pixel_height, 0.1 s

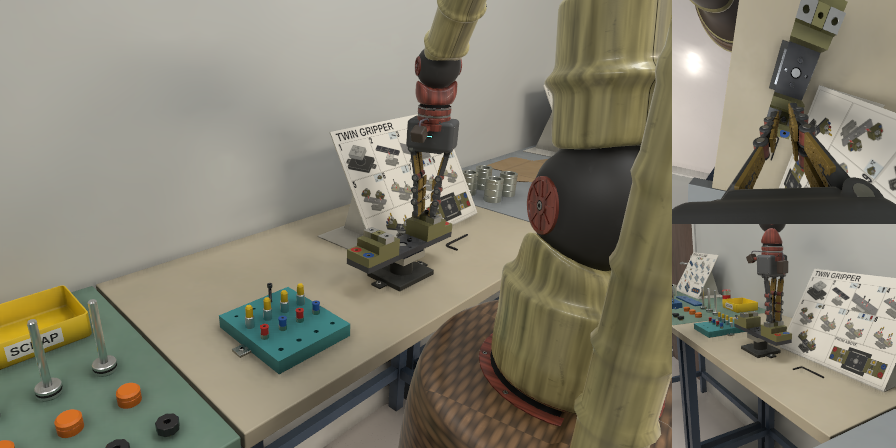R 191 364 994, 0 100 1, -90 -1 44, 16. Camera 504, 0 38 93, 100 -1 0

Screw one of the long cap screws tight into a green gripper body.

R427205139500441499500
